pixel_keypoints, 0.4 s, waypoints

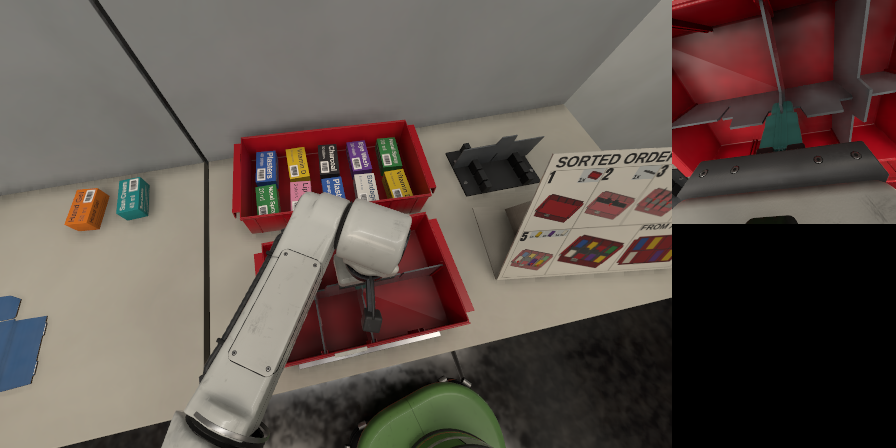R 47 111 519, 0 43 90, -98 19 -9, 2. Base. Head -24 65. Camera 1412, 0 -43 -90

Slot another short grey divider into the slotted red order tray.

R529557504531580504513585502
